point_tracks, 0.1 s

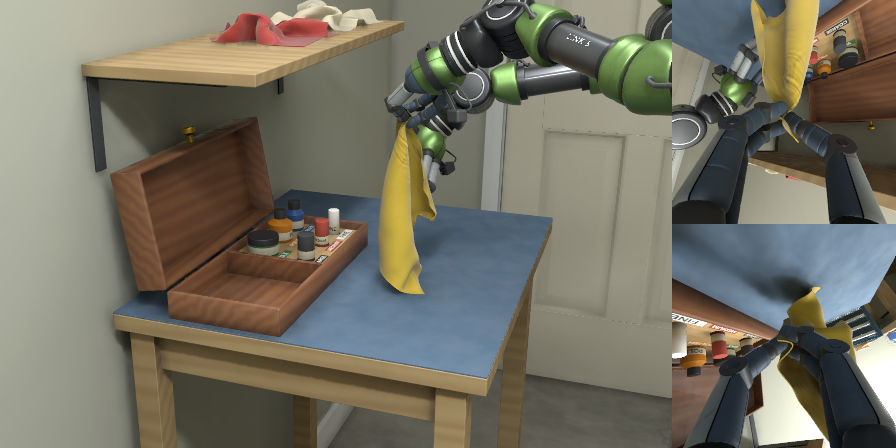R 113 -36 1448, -34 87 -35, 71 -1 -70, 0, tips 0 -3 146, 12 4 147, -12 6 147. L 110 -169 1305, -30 41 86, -91 14 -38, 0, tips 0 7 143, 12 -4 146, -12 -3 144. Base. Camera 559, 0 -94 -33
0: (422.3, 142.8, 1.490)
1: (396.8, 201.9, 1.455)
2: (405.8, 201.6, 1.441)
3: (0.000, -0.003, 0.146)
4: (0.012, 0.004, 0.147)
5: (-0.012, 0.006, 0.147)
10: (437.8, 69.4, 1.202)
11: (400.9, 114.3, 1.301)
12: (412.3, 113.1, 1.309)
13: (0.000, 0.007, 0.143)
14: (0.012, -0.004, 0.146)
15: (-0.012, -0.003, 0.144)
base: (0.000, 0.000, 0.000)

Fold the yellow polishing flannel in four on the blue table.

0: (418.9, 130.8, 1.478)
1: (395.3, 193.1, 1.453)
2: (404.8, 193.3, 1.439)
3: (0.000, 0.026, 0.126)
4: (0.012, -0.017, 0.135)
5: (-0.012, -0.018, 0.134)
10: (443.0, 70.4, 1.198)
11: (405.6, 116.8, 1.296)
12: (417.1, 115.7, 1.304)
13: (0.000, -0.016, 0.129)
14: (0.012, 0.017, 0.135)
15: (-0.012, 0.013, 0.136)
